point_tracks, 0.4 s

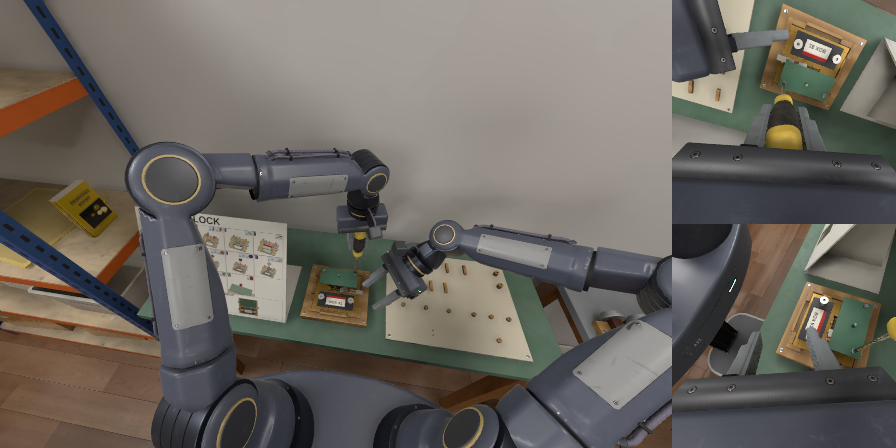R 91 172 616, -68 63 38, -30 -71 64, 52. L 58 52 645, 0 68 74, -100 7 -7, 29. Base. Camera 1589, 0 -67 -74
0: (410.7, 265.3, 0.570)
1: (378.1, 306.5, 0.593)
2: (366.4, 280.4, 0.639)
10: (361.2, 209.7, 0.556)
11: (347.9, 243.7, 0.643)
12: (366.9, 242.3, 0.646)
base: (0.000, 0.000, 0.000)

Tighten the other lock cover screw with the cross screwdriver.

0: (410.7, 265.4, 0.570)
1: (378.1, 306.6, 0.592)
2: (366.4, 280.5, 0.638)
10: (360.8, 209.1, 0.555)
11: (355.2, 244.9, 0.638)
12: (359.9, 240.2, 0.648)
